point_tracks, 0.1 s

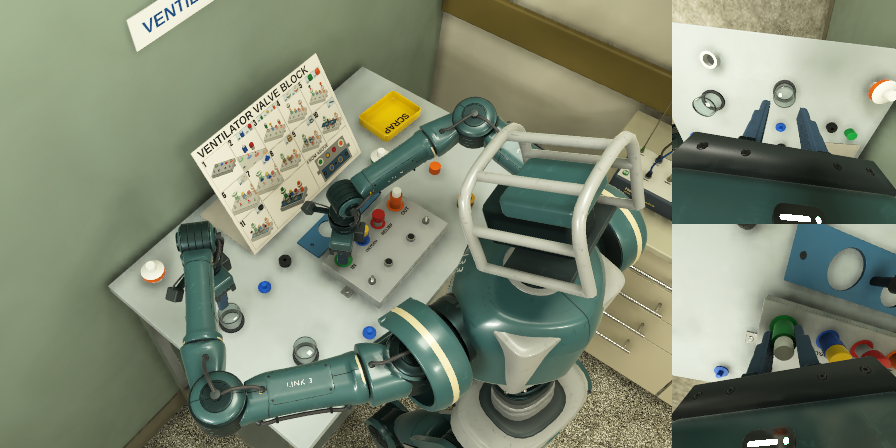R 18 67 1464, 0 57 82, 16 -81 57, 29. L -247 148 1301, 0 58 81, -69 -59 42, 39. Base. Camera 1299, -1 -58 -82
0: (343.3, 222.1, 1.365)
1: (341.1, 260.8, 1.450)
2: (344.4, 243.3, 1.478)
10: (204.6, 264.5, 1.203)
11: (205.9, 286.4, 1.313)
12: (223.4, 304.6, 1.288)
base: (0.000, 0.000, 0.000)

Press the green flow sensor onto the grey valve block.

0: (343.4, 222.1, 1.365)
1: (340.7, 263.2, 1.446)
2: (344.9, 241.0, 1.481)
10: (204.8, 264.5, 1.204)
11: (206.1, 286.4, 1.314)
12: (223.5, 304.6, 1.289)
